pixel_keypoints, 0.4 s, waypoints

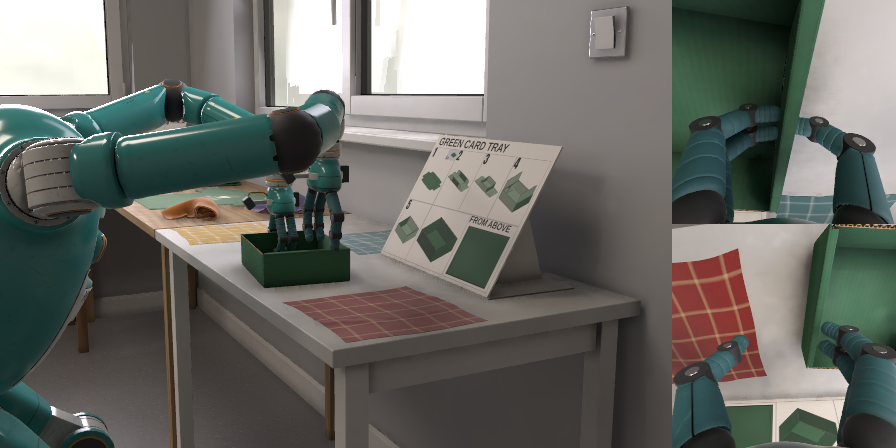R -21 25 1442, 0 99 17, -39 -15 91, 80, tips 0 -49 145, 12 48 147, -12 48 147. L -119 64 1686, 0 98 18, -38 -16 91, 6, tips 0 11 129, 12 -11 130, -12 -12 131. Base. Camera 365, -1 -99 -17

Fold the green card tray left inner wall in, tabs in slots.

R491422497501526499481513495t500500500i500500500m500499499 L442461501441541499445544502t500497498i500503499m500505498 B500500500
